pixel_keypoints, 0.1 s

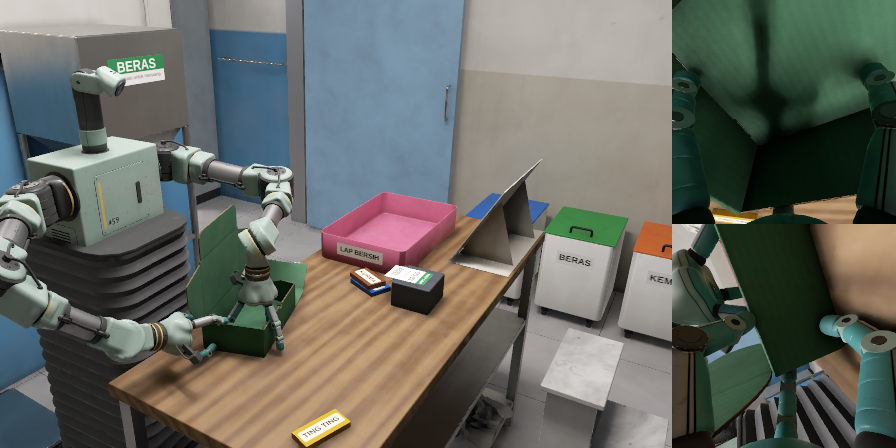R -292 249 1380, 60 4 80, -69 54 48, 65, tips 0 -38 147, 33 28 148, -31 24 147. L -191 267 1437, -3 95 31, 23 -30 93, 142, tips 0 80 147, 69 -50 146, -69 -41 147. Base. Camera 1664, 1 -93 -38

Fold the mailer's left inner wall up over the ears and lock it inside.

R335659497383644504370662493t500528491i494497499m505492499 L424590507434639502413679500t500503499i499493497m499500499 B500500500
